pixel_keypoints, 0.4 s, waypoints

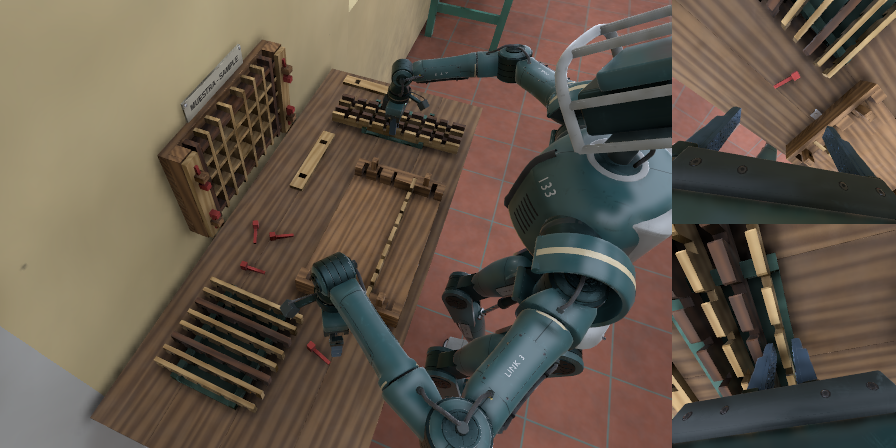R 189 -312 1456, -1 59 81, -36 75 -55, 22. L -6 206 924, -1 58 81, -12 -81 58, 110. Base. Camera 1039, 1 -59 -81

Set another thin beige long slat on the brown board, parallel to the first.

R561313504557355499556361508 L496608500 B500500500
